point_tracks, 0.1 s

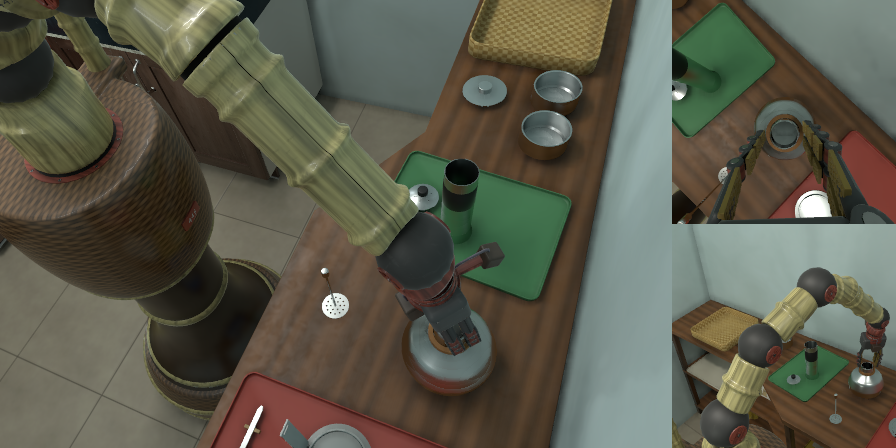R 172 145 789, 33 42 85, 40 75 -53, 60. Base. Camera 930, -13 -53 -84
0: (437.1, 295.3, 0.687)
1: (436.7, 297.6, 0.810)
2: (464.1, 343.1, 0.767)
base: (0.000, 0.000, 0.000)

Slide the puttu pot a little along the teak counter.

0: (436.4, 299.5, 0.698)
1: (436.2, 301.2, 0.821)
2: (463.3, 346.4, 0.778)
